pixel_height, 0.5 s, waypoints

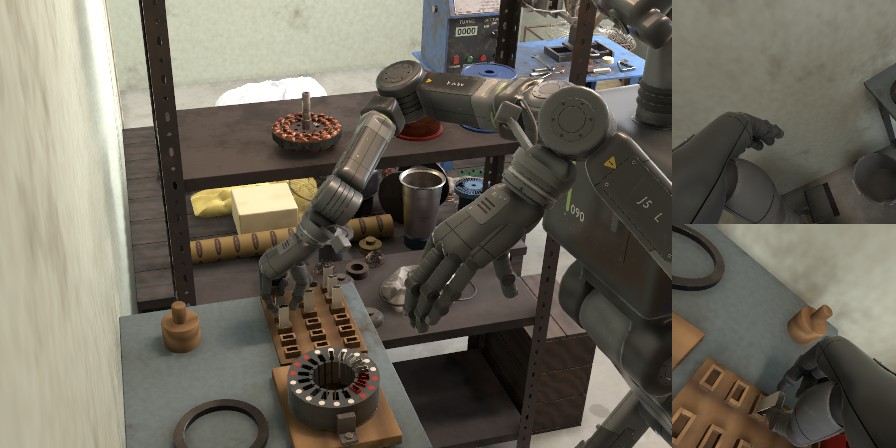R -98 904 1261, 0 100 0, -97 0 -25, 8, tips 15 30 124, 15 63 126, 7 43 74, -10 40 66, -22 39 59. L 136 532 753, 0 100 0, 94 0 34, 96, tips 15 12 123, 21 -106 124, 4 -106 125, -13 -107 122, -28 -104 102. Camera 964, 0 50 86, 100 0 0

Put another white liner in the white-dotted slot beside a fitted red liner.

R283306056500500500492t501511497i502489497m500500496r500500497l501500497 L461298431500500500500
